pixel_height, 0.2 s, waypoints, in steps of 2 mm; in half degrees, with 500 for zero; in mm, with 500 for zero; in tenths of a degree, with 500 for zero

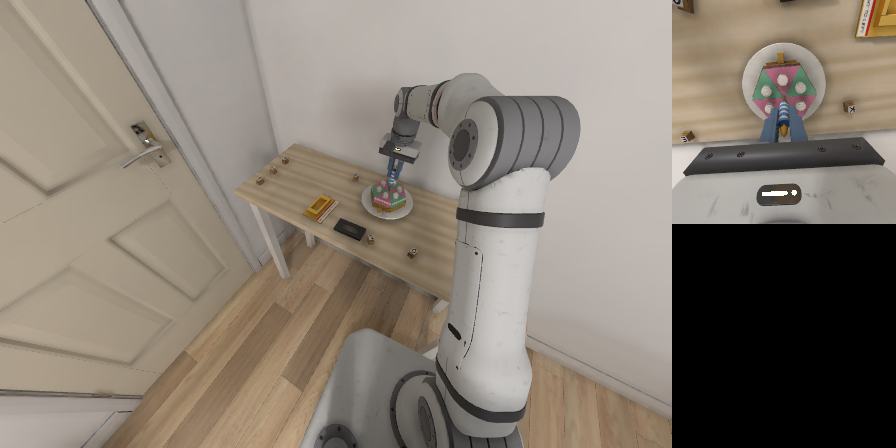R 189 472 591, 0 100 1, -86 0 51, 13. Base. Camera 1408, 0 78 63, 100 0 0

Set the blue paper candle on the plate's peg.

R392174467500500500498 B500500500
